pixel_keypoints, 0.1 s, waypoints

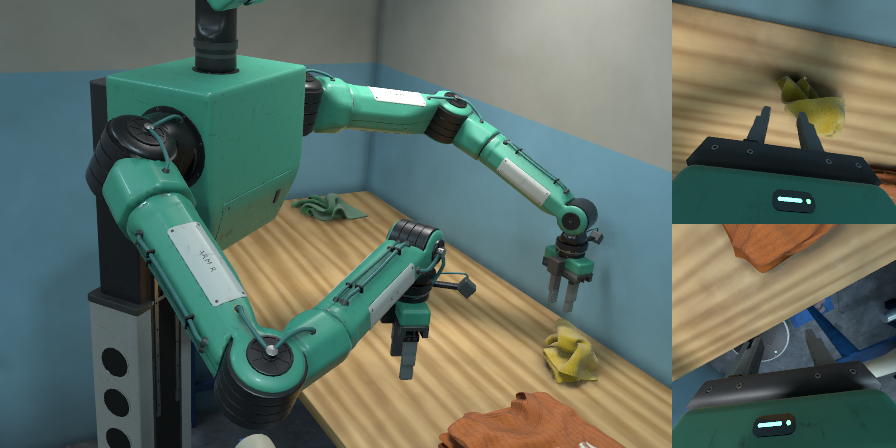R 109 227 1272, -7 93 36, 14 37 -92, 62. L 511 177 1742, -7 93 37, 44 36 -82, 40. Base. Camera 1696, 6 -93 -37

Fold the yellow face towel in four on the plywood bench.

R571604500559682500569720500 L731559514731638514713621513 B500500499
